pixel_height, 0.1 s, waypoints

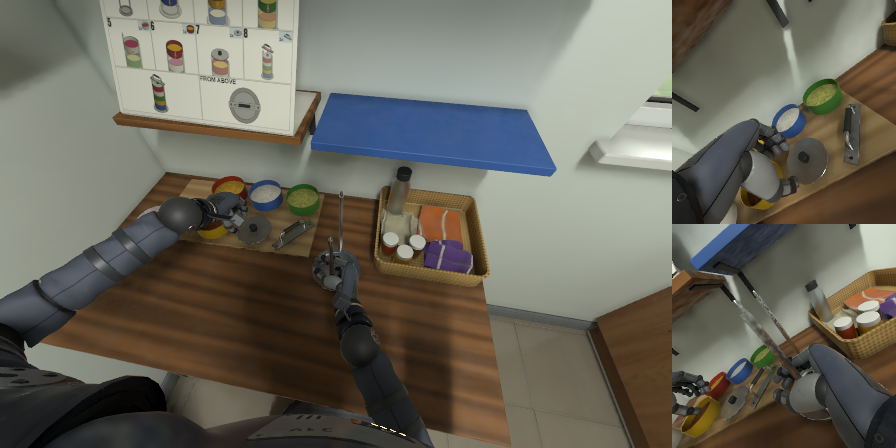R -41 572 318, -75 34 57, 61 0 79, 5, tips 15 37 125, 25 57 126, 7 57 126, -10 40 65, -21 39 60. L -268 569 453, 2 99 14, -14 14 -98, 40, tips 15 -20 125, 21 -75 125, 4 -75 125, -13 -75 122, -28 -77 109. Base. Head 8 52. Camera 697, 0 79 62, 100 0 0

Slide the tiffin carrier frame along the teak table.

R318264125500500499506t500495500i499504498m500505500r500501501l500501498 L238221127500500499499t500500500i500500500m500500500r500500500l500500500 B500500500 E501500
